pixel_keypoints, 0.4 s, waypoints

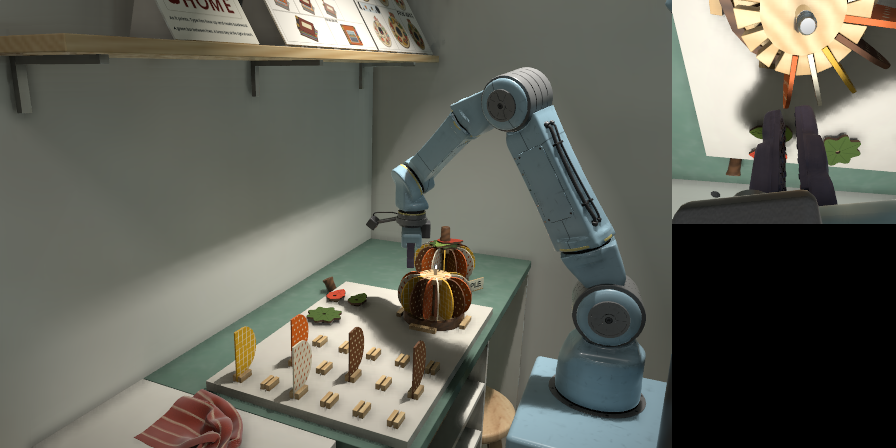R 173 85 1344, 1 97 26, -12 26 -96, 8. Base. Camera 581, 0 -97 -26

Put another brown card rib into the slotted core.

R574480497567551497578557498 B500500500
